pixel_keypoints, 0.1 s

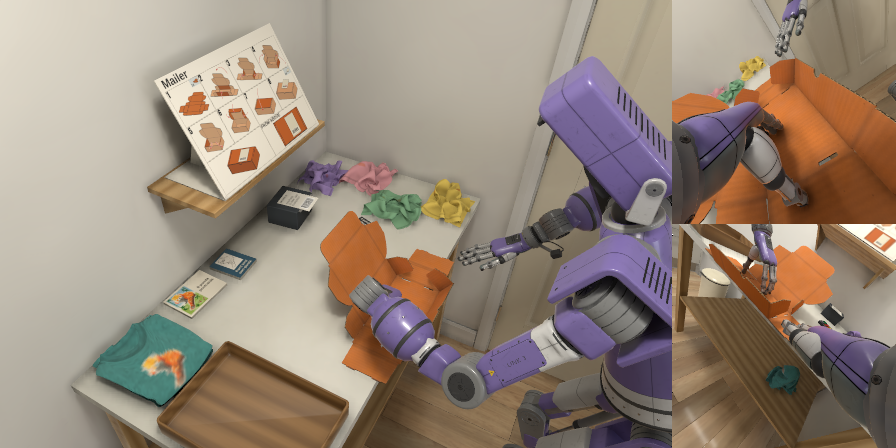R 463 140 1513, -15 75 64, -98 -17 -2, 30, tips 56 104 75, 26 144 97, 4 153 102, -18 145 97. L 140 254 1386, 0 75 66, -49 57 -65, 96, tips 16 11 122, 21 -106 124, 4 -106 125, -12 -107 122. Base. Camera 1875, 1 -77 -64

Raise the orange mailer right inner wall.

R671525500665572500646567500t499500500i500500500m500500500r500500500 L554600504542666505559625501t502497501i500500500m500507501 B500500500
